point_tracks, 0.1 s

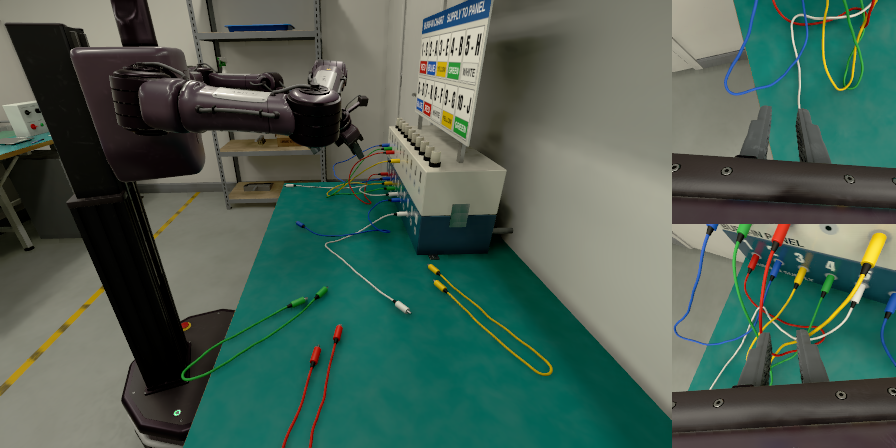R 67 -226 1023, 42 49 76, 48 59 -65, 23. L -75 -282 1221, 56 80 21, -32 44 -84, 23. Base. Camera 449, -2 -89 -46
0: (340.8, 124.4, 0.931)
1: (352.7, 148.6, 1.037)
2: (359.9, 154.8, 1.009)
10: (296.6, 121.2, 1.196)
11: (313.1, 150.0, 1.203)
12: (317.3, 147.2, 1.239)
base: (0.000, 0.000, 0.000)

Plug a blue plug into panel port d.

0: (335.9, 132.4, 0.903)
1: (341.5, 156.9, 1.015)
2: (352.0, 162.0, 0.993)
10: (296.6, 121.3, 1.196)
11: (313.0, 150.2, 1.203)
12: (317.3, 147.3, 1.240)
